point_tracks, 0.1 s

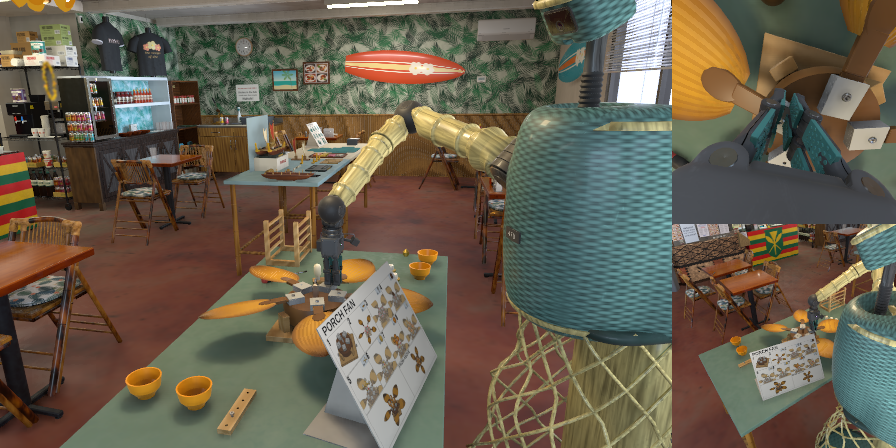R -9 176 1558, 2 96 27, -26 27 -93, 9. Base. Camera 1491, -2 -96 -27
0: (331.4, 242.3, 1.526)
1: (333.4, 276.1, 1.572)
2: (330.9, 279.4, 1.544)
base: (0.000, 0.000, 0.000)

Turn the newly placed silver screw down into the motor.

0: (330.8, 242.7, 1.523)
1: (333.0, 277.2, 1.564)
2: (330.0, 279.3, 1.547)
